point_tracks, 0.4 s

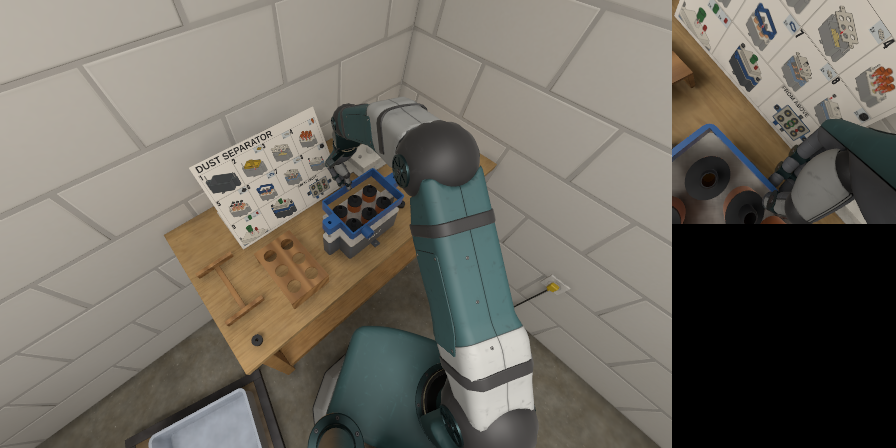R 29 -118 849, 37 72 59, -58 -32 75, 4, tips 15 33 124, 21 52 125, 4 52 124. Base. Head 21 58. Camera 826, 0 -53 -85
0: (329.3, 150.1, 0.778)
1: (346.9, 185.2, 0.840)
2: (342.1, 183.5, 0.858)
3: (0.015, 0.033, 0.124)
4: (0.021, 0.052, 0.125)
5: (0.004, 0.052, 0.124)
base: (0.000, 0.000, 0.000)
head: (0.360, 1.017)

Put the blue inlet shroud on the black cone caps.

0: (329.6, 152.5, 0.785)
1: (346.7, 187.0, 0.847)
2: (342.7, 185.6, 0.862)
3: (0.015, 0.041, 0.122)
4: (0.021, 0.046, 0.123)
5: (0.004, 0.051, 0.124)
